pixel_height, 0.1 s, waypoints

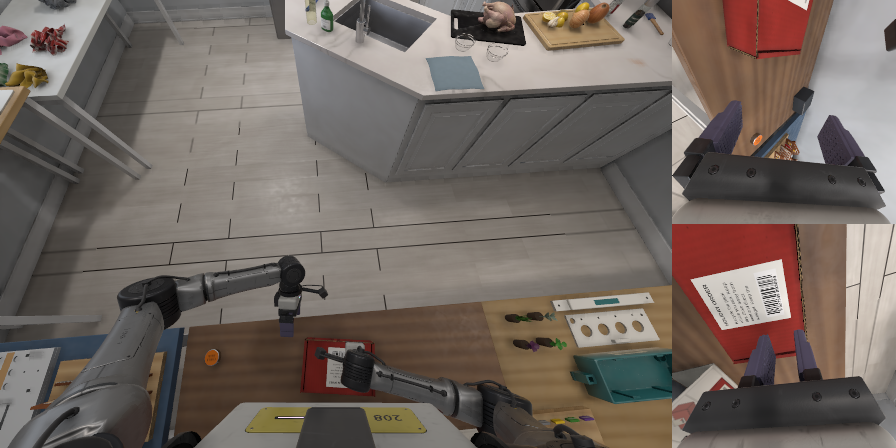R 52 812 -132, -1 100 0, 5 0 100, 26. L -143 772 -28, -4 57 -82, -3 -82 -57, 94. Base. Head 0 69. Camera 956, 0 93 36, 100 0 0

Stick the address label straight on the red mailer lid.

R375354169500500500545 L290320184499500500500 B500500500 E505497
